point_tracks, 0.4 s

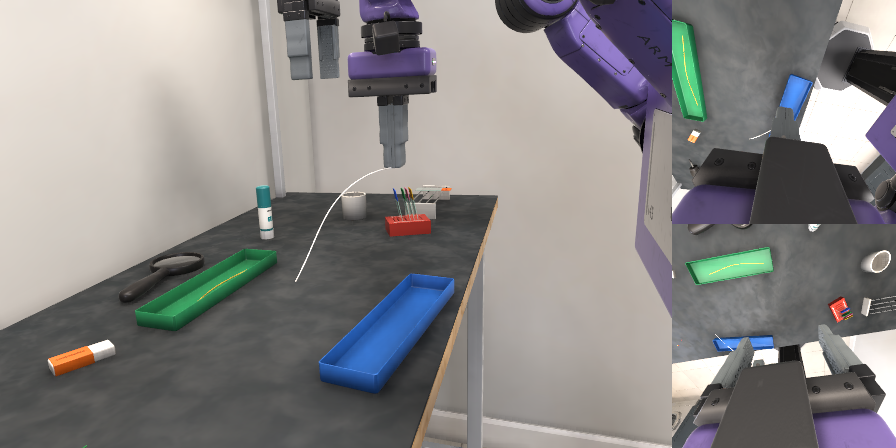R -28 -217 756, 6 97 25, 35 -26 90, 94. L 71 -82 649, 5 96 26, 94 4 -35, 0. Camera 270, -6 -96 -26
0: (309.3, -22.6, 0.726)
1: (299.0, 69.3, 0.705)
2: (329.7, 69.3, 0.808)
10: (390.9, 52.1, 0.618)
11: (401.8, 155.7, 0.646)
12: (385.7, 155.8, 0.652)

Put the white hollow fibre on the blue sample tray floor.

0: (309.2, -22.8, 0.725)
1: (298.9, 69.2, 0.705)
2: (329.6, 69.1, 0.807)
10: (406.0, 51.9, 0.562)
11: (417.8, 165.4, 0.588)
12: (400.7, 165.1, 0.598)
